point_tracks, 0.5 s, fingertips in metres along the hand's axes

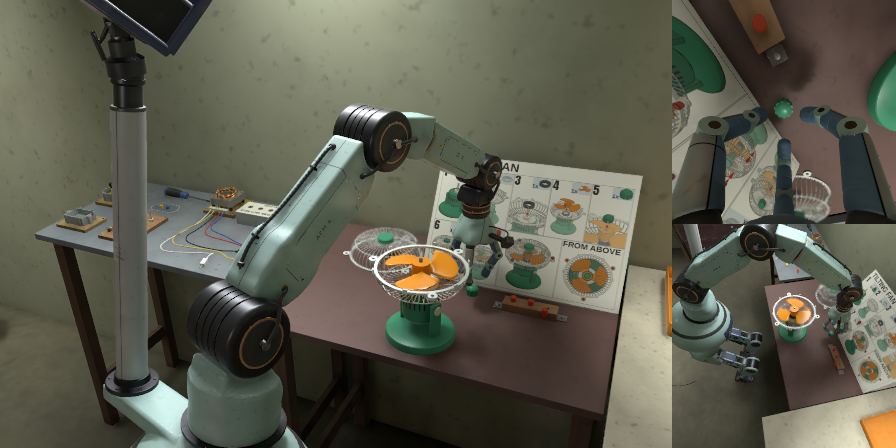R 307 110 1400, 5 89 46, -99 10 -8, 43, tips 0 -30 147, 26 14 147, -25 15 147. Base. Camera 797, -5 -89 -45
0: (474.0, 224.4, 1.345)
1: (484.6, 270.3, 1.403)
2: (457.5, 273.1, 1.397)
3 thumb: (0.000, -0.030, 0.147)
4 index: (0.026, 0.014, 0.147)
5 middle: (-0.025, 0.015, 0.147)
base: (0.000, 0.000, 0.000)

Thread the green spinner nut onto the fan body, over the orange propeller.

0: (475.0, 239.6, 1.360)
1: (485.5, 284.3, 1.418)
2: (458.6, 287.2, 1.412)
3 thumb: (0.000, -0.029, 0.147)
4 index: (0.026, 0.015, 0.147)
